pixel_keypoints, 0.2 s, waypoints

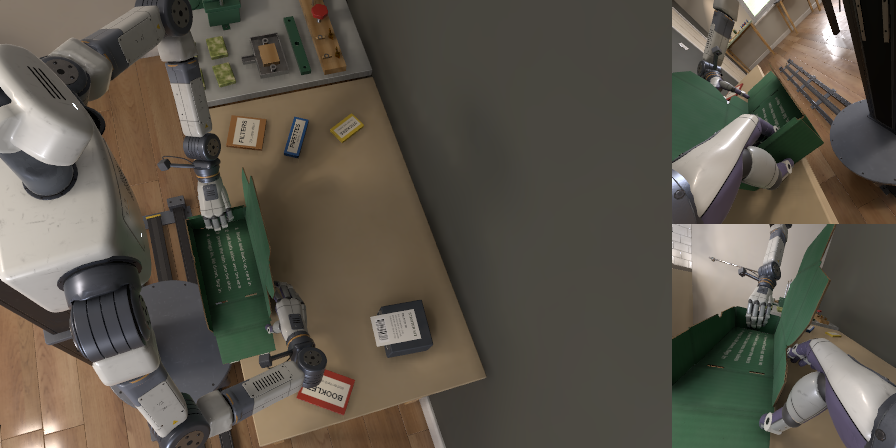R -167 215 1475, -51 -5 86, 4 -100 -3, 92, tips 17 -3 124, 21 104 125, 4 104 125, -13 105 122, -27 102 104. L -336 -12 1566, -6 45 89, -23 -87 43, 4, tips 16 -41 122, 21 -60 124, 4 -60 124, -13 -62 120, -27 -60 109. Base. Camera 2268, 8 -39 -92

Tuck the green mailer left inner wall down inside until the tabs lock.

R454638503432659504434590503t494497499i500500500m500500500r500500500l500502500 L370459498376488497377495499t503475487i499514495m500507498r500500500l500501500 B500500500
